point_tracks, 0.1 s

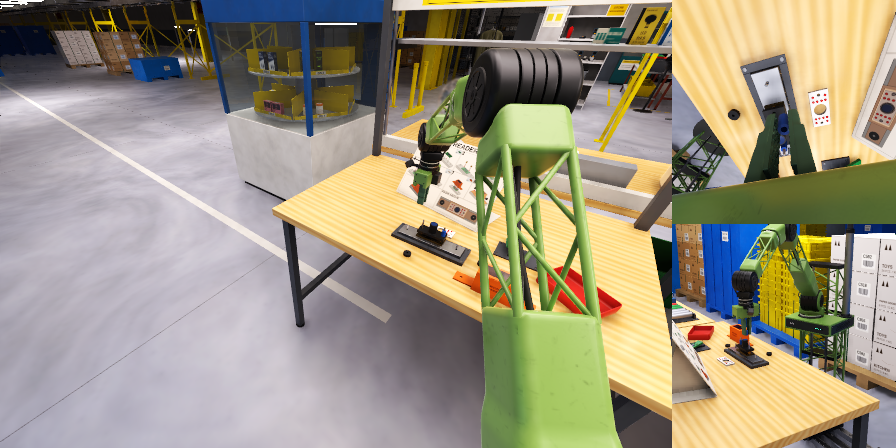R 310 -74 1020, 0 82 57, 62 -45 64, 13. Base. Camera 666, 0 -82 -58
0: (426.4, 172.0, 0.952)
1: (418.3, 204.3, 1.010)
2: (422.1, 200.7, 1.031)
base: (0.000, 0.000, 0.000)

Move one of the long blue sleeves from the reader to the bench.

0: (420.1, 170.5, 0.999)
1: (412.9, 201.2, 1.059)
2: (416.2, 198.2, 1.077)
